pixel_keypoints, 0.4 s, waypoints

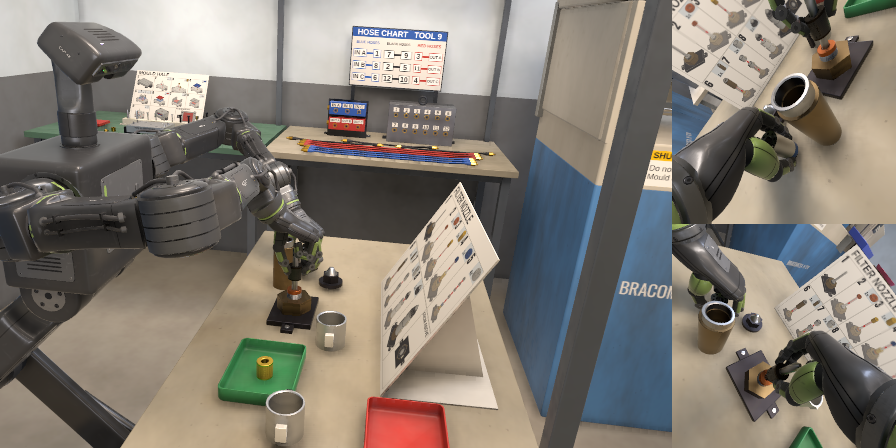R -82 88 1089, -6 94 34, 91 -9 41, 18, tips 14 30 123, 25 64 125, 7 63 124, -10 40 60, -21 40 54. L -83 102 1288, -6 94 35, -81 -25 53, 22, tips 15 -27 124, 24 -65 126, 6 -63 125, -10 -43 56, -22 -42 51. Base. Camera 572, 6 -94 -35

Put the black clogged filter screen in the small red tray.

R463421472455509476465507470t504519494i497488496m499491496r500501497l500500498 L467491500460559497469564503t501486496i499509497m500506498r500500500l500500500
